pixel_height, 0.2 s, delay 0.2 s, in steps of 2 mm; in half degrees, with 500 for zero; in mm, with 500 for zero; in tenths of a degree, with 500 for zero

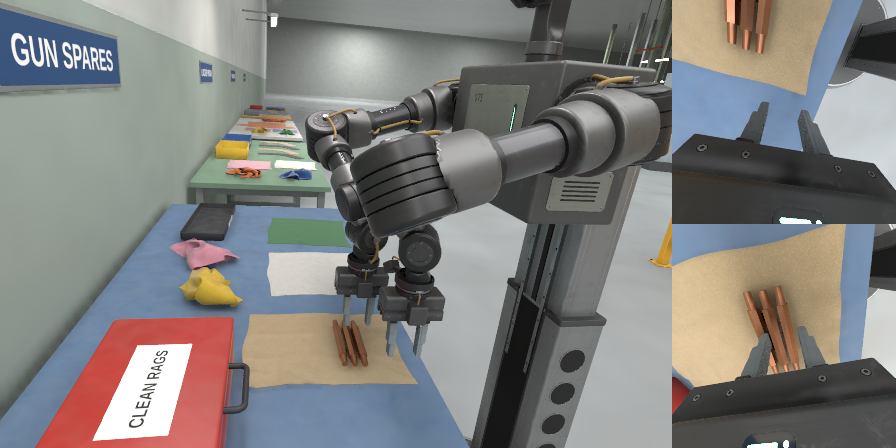R 85 495 817, 0 100 0, 99 0 13, 38. L 163 461 666, 0 100 0, 99 0 13, 42. Base. Camera 1351, 2 32 95, 100 -7 0

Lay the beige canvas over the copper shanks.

R373309426500500500500 L397350428500500500500 B500500500
